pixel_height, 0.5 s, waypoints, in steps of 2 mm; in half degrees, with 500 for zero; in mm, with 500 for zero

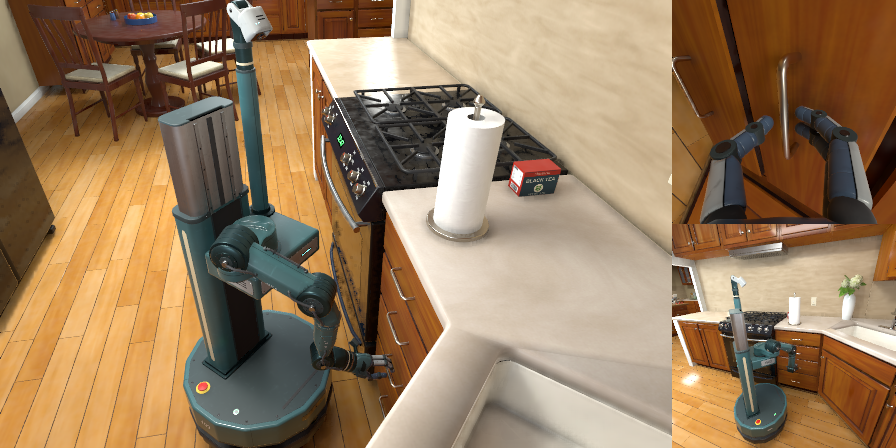R 154 1173 894, 85 51 14, 50 -86 8, 21, tips 0 -18 122, 10 18 123, -10 18 123. Camera 1612, 0 57 82, 100 0 0

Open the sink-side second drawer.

R388370218500500500494t500503500i500496500m500496500
